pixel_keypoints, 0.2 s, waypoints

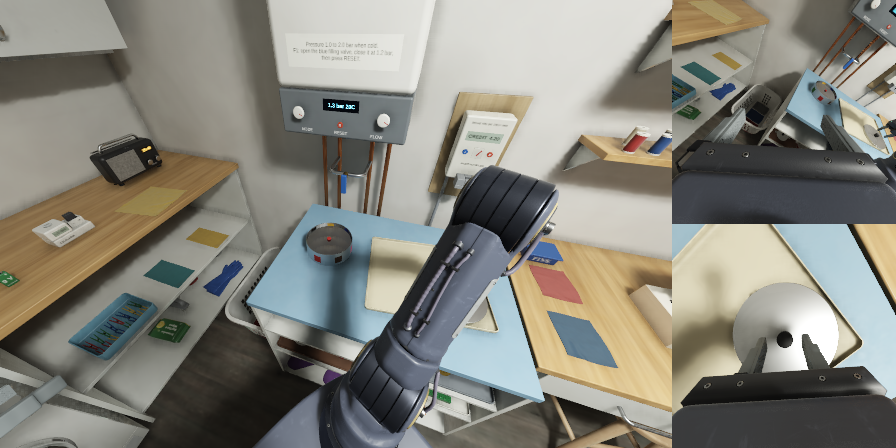R 408 202 730, 22 58 79, 68 48 -55, 50. L -454 246 326, 14 -28 95, 94 -28 -22, 110. Base. Head -41 41. Camera 1488, 0 -75 -66

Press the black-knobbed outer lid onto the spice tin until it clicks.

R632568500613581500634601500 L085898500 B500500500 E501500
